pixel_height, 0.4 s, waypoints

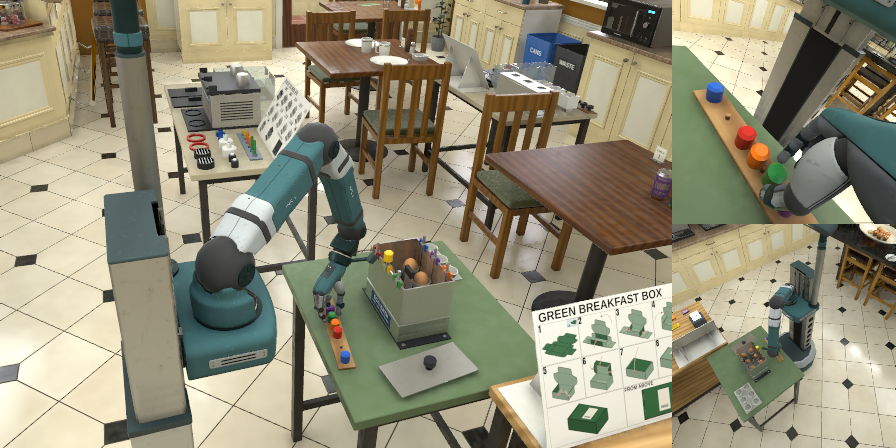R 35 1002 1227, 16 97 -20, -78 0 -62, 18, tips 15 23 124, 16 70 125, 6 43 74. Base. Camera 1033, 2 51 86, 100 -5 0

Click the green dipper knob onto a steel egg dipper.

R330313031500500500494t500504500i500495500m500500500 B500500500
